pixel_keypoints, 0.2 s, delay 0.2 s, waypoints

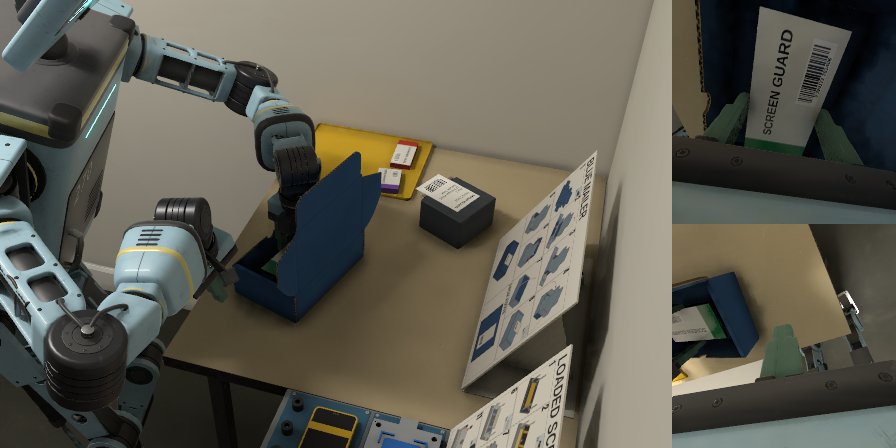R -201 120 1413, 16 61 78, -55 71 -44, 0. L -73 55 1617, 0 77 63, 82 36 -44, 73. Base. Camera 1131, 0 -77 -64

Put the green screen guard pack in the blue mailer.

R364543500 L462489515481572516447547513 B500500500
